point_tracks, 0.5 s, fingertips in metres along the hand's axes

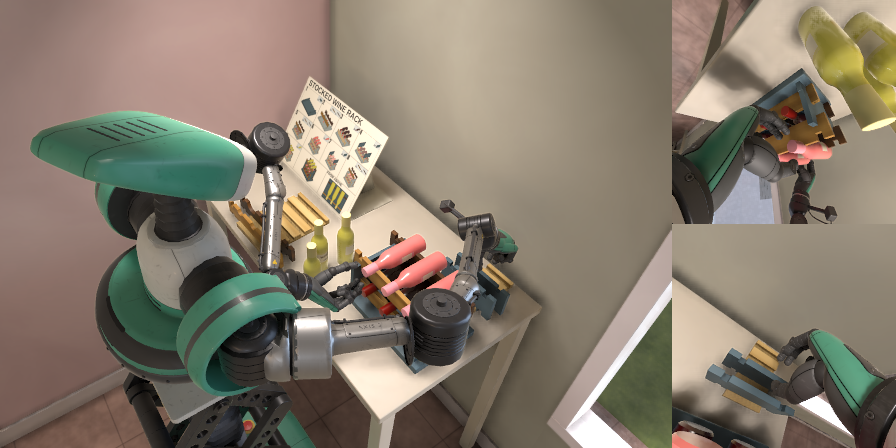R 367 93 1284, -1 71 71, 81 -41 42, 32, tips 15 23 124, 23 70 126, 7 71 125, -10 40 66, -21 39 60. L 43 120 1218, 86 -41 29, -18 -79 -58, 41, tips 15 -19 124, 23 -75 125, 6 -75 125, -10 -40 66, -22 -39 59. Base. Camera 1093, 1 -71 -70
0: (496.3, 226.4, 1.199)
1: (478.0, 265.8, 1.273)
2: (492.7, 256.3, 1.295)
3 thumb: (0.015, 0.023, 0.124)
4 index: (0.023, 0.070, 0.126)
5 middle: (0.007, 0.071, 0.125)
6 ring: (-0.010, 0.040, 0.066)
7 little: (-0.021, 0.039, 0.060)
10: (308.2, 298.2, 1.183)
11: (351.5, 264.8, 1.200)
12: (355.8, 284.2, 1.236)
13 thumb: (0.015, -0.019, 0.124)
14 index: (0.023, -0.075, 0.125)
15 middle: (0.006, -0.075, 0.125)
16 ring: (-0.010, -0.040, 0.066)
17 little: (-0.022, -0.039, 0.059)
base: (0.000, 0.000, 0.000)

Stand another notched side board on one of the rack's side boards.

0: (495.5, 229.3, 1.207)
1: (477.5, 268.1, 1.282)
2: (492.3, 258.6, 1.303)
3 thumb: (0.015, 0.024, 0.124)
10: (308.2, 298.2, 1.182)
11: (351.5, 264.8, 1.199)
12: (355.8, 284.1, 1.235)
17 little: (-0.021, -0.039, 0.059)
